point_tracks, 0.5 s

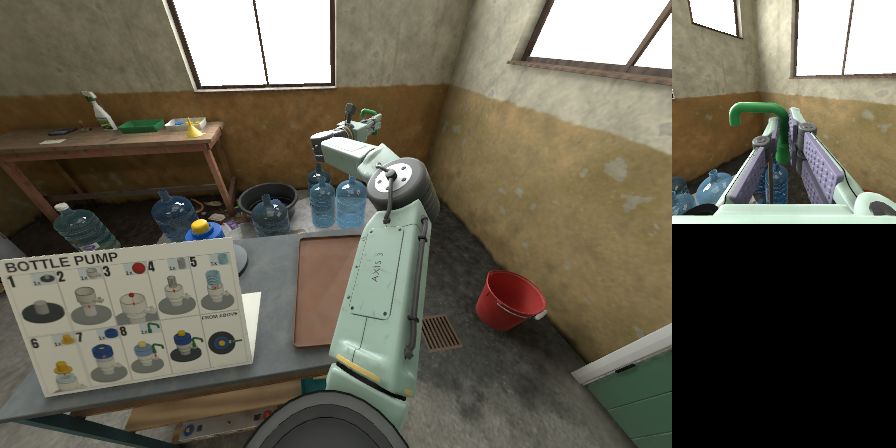R 132 -352 770, 67 -53 51, 74 43 -52, 11. Base. Camera 584, 0 -76 -65
0: (351.1, 131.7, 0.709)
1: (369.6, 119.6, 0.778)
2: (377.0, 121.4, 0.762)
base: (0.000, 0.000, 0.000)

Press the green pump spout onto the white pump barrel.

0: (351.1, 131.8, 0.709)
1: (370.9, 120.0, 0.776)
2: (375.7, 121.2, 0.766)
base: (-0.006, 0.028, -0.017)
